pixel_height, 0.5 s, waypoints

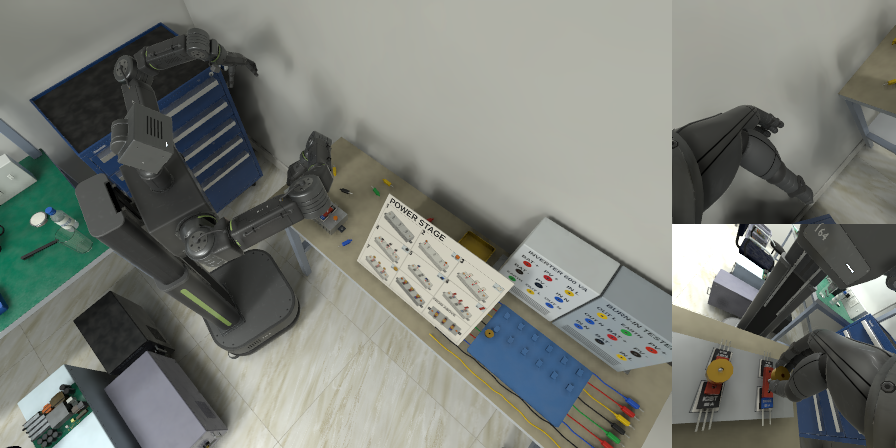R -205 1126 765, 1 100 0, -94 0 -33, 17, tips 13 25 105, 18 54 105, 4 55 105, -11 49 102, -23 51 92. L -390 899 1078, 0 100 0, -84 0 -55, 81, tips 13 10 103, 18 -89 104, 3 -90 105, -11 -90 102, -24 -88 86. Base. Camera 1211, -6 88 47, 100 7 0

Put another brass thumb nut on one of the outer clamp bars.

R300185080500499501485t500518494i499491497m500490496r500501500 L243078312
